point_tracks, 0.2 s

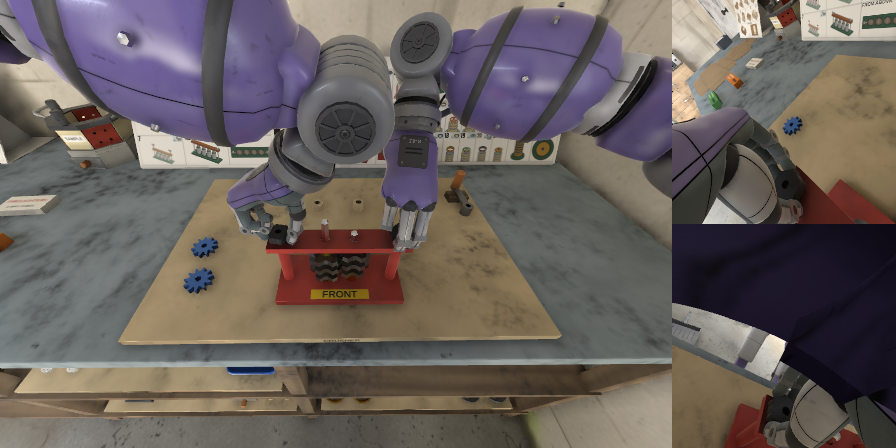R 101 11 355, -1 71 70, -17 69 -70, 24, tips 16 27 124, 24 66 125, 6 67 124, -10 41 64. L -85 12 353, 1 70 71, 95 23 -23, 26, tips 14 -26 124, 23 -67 125, 6 -68 125, -10 -40 65. Base. Head 0 45. Camera 407, 0 -71 -71
0: (425.0, 157.7, 0.271)
1: (402.7, 220.4, 0.371)
2: (403.7, 241.5, 0.340)
3: (0.016, 0.027, 0.124)
4: (0.024, 0.066, 0.125)
5: (0.006, 0.067, 0.124)
6: (-0.010, 0.041, 0.064)
10: (258.9, 158.3, 0.268)
11: (291.9, 234.8, 0.348)
12: (264.1, 227.5, 0.358)
13: (0.014, -0.026, 0.124)
14: (0.023, -0.067, 0.125)
15: (0.006, -0.068, 0.125)
16: (-0.010, -0.040, 0.065)
base: (0.000, 0.000, 0.000)
head: (-0.001, 0.786)

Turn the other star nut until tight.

0: (424.2, 157.7, 0.271)
1: (403.1, 224.1, 0.365)
2: (403.4, 237.3, 0.346)
3: (0.017, 0.045, 0.119)
4: (0.023, 0.060, 0.124)
5: (0.005, 0.060, 0.122)
6: (-0.010, 0.041, 0.061)
10: (258.9, 158.3, 0.268)
11: (285.9, 233.4, 0.350)
12: (269.8, 228.8, 0.356)
13: (0.019, -0.052, 0.115)
14: (0.022, -0.059, 0.122)
15: (0.006, -0.058, 0.120)
16: (-0.010, -0.040, 0.063)
